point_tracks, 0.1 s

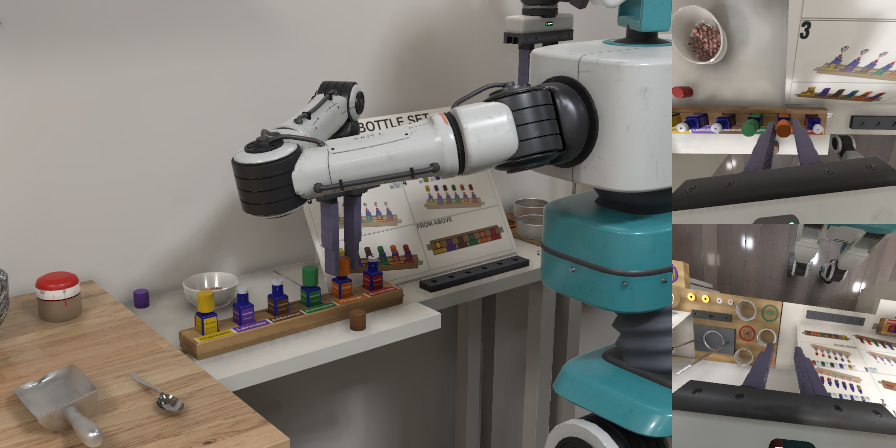R 368 -216 1703, 2 96 29, -84 17 -52, 38. L 10 63 1466, 2 96 29, 73 -21 65, 31. Base. Camera 554, -2 -96 -29
0: (537.6, 39.8, 1.668)
1: (546.0, 104.0, 1.718)
2: (523.2, 107.5, 1.688)
10: (339.8, 189.5, 1.432)
11: (352.6, 258.8, 1.483)
12: (329.2, 266.5, 1.450)
base: (0.000, 0.000, 0.000)

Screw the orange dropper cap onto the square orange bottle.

0: (537.7, 39.9, 1.668)
1: (546.1, 104.2, 1.718)
2: (523.3, 107.6, 1.688)
10: (339.3, 189.4, 1.432)
11: (345.9, 257.5, 1.490)
12: (335.1, 267.7, 1.444)
